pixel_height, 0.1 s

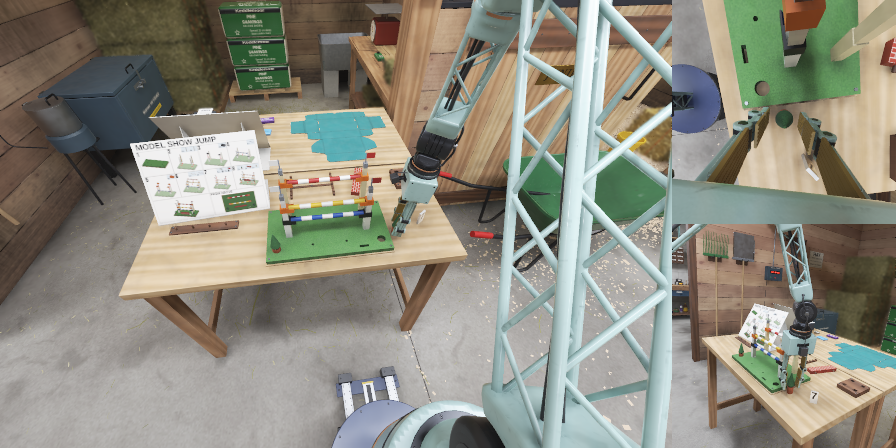R 222 700 625, -12 99 1, 13 0 99, 58. Base. Camera 754, 0 75 66, 100 0 0

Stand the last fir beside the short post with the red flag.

R397223054500500500470 B500500500
